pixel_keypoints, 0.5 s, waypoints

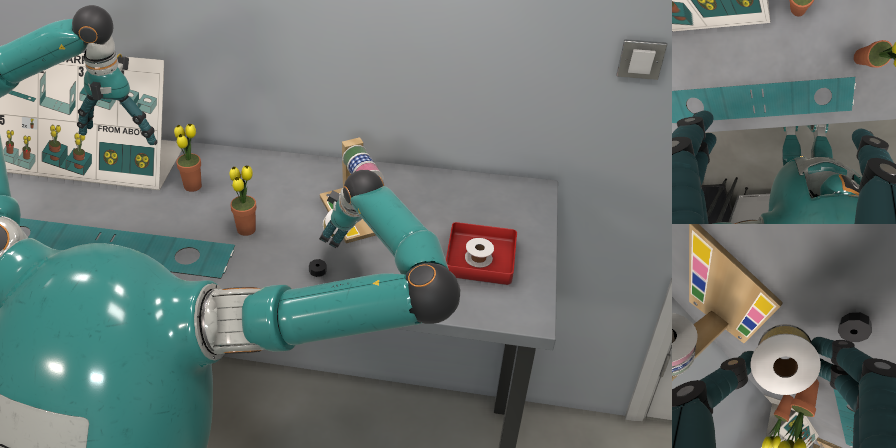R 5 -4 1769, -19 25 95, -45 84 -31, 49, tips 0 -33 145, 12 33 147, -12 34 147. L -435 -184 1704, 2 75 66, 95 20 -26, 126, tips 0 75 145, 12 -74 147, -12 -74 147. Base. Camera 1272, -2 -75 -66

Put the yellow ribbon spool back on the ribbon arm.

R563515496547469484532502499t500516496i500487498m500487498 L270284500 B500500500
